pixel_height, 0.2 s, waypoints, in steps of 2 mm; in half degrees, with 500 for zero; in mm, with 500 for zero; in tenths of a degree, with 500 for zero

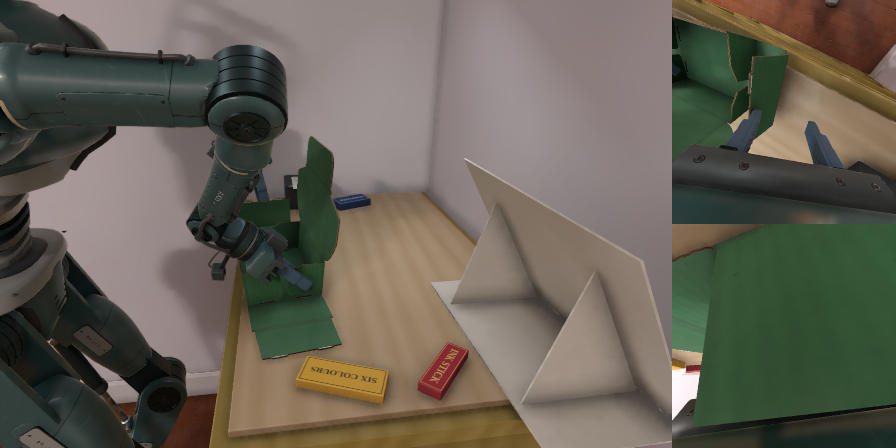R -60 409 696, 72 68 17, -22 0 97, 2. L -179 347 990, 25 93 -27, -27 33 90, 62. Base. Camera 1237, 0 39 92, 100 0 0

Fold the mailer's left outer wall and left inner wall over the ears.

R303285409501500497498 L266198450498495486501 B500500500
